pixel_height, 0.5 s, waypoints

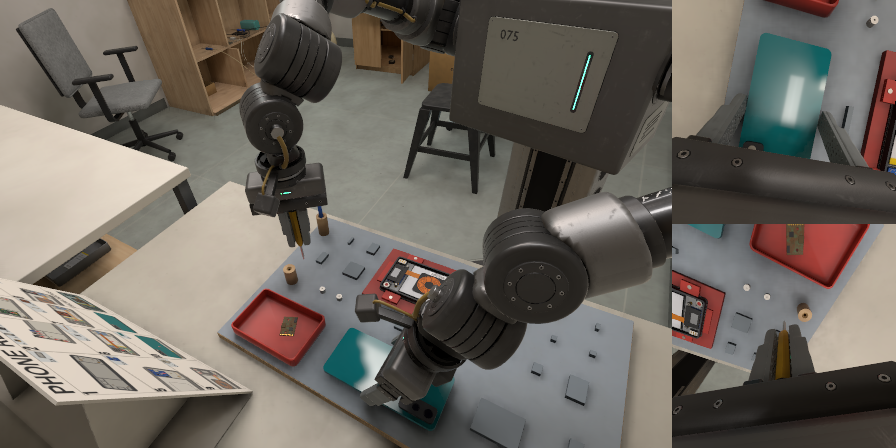R -104 423 465, 1 100 0, -100 1 -9, 13. L 17 513 279, -39 88 25, 54 0 84, 82. Camera 552, -7 65 76, 99 10 0

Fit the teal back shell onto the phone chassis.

R281242113500499500487 L385368039501500499488
